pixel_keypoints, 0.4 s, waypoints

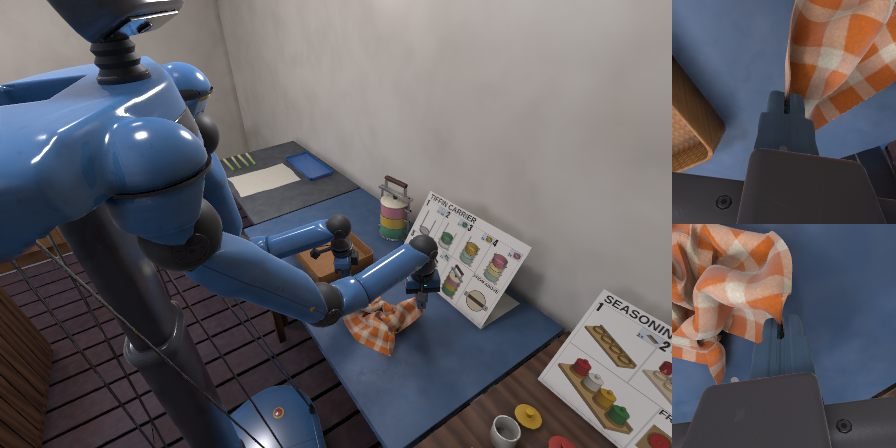R 257 239 1045, 13 78 61, 99 -9 -9, 3. L 37 183 1151, 13 78 61, -13 62 -77, 2. Base. Camera 1749, -6 -82 -57

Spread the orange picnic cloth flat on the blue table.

R605560454601599467612597464 L512507516520544527520540519 B500500500
